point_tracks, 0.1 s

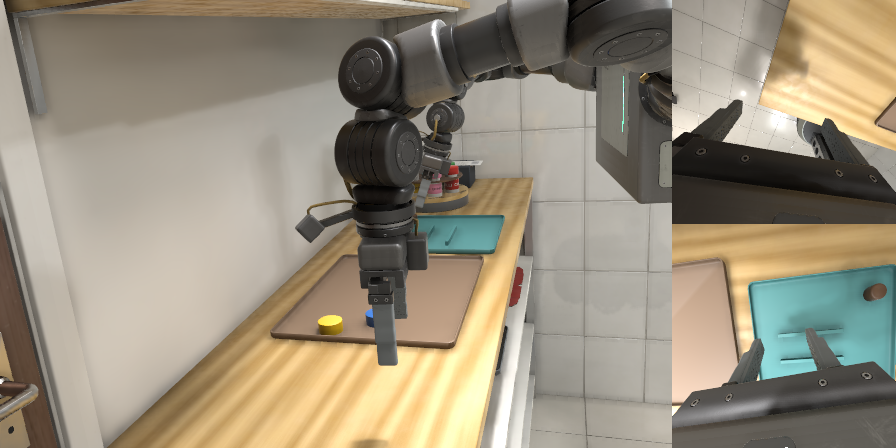R 211 -62 1597, -24 91 33, 20 -29 94, 59. L 67 123 746, 10 96 26, 19 -28 94, 110. Base. Camera 504, -10 -96 -27
0: (433.8, 152.0, 1.557)
1: (418.6, 201.9, 1.560)
2: (421.2, 194.0, 1.634)
10: (384.3, 229.7, 0.714)
11: (398.0, 306.2, 0.807)
12: (386.0, 355.1, 0.685)
base: (0.000, 0.000, 0.000)

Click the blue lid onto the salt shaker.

0: (430.2, 158.8, 1.507)
1: (415.7, 210.7, 1.506)
2: (415.9, 202.2, 1.581)
10: (384.3, 229.9, 0.714)
11: (398.0, 306.3, 0.807)
12: (386.0, 355.4, 0.684)
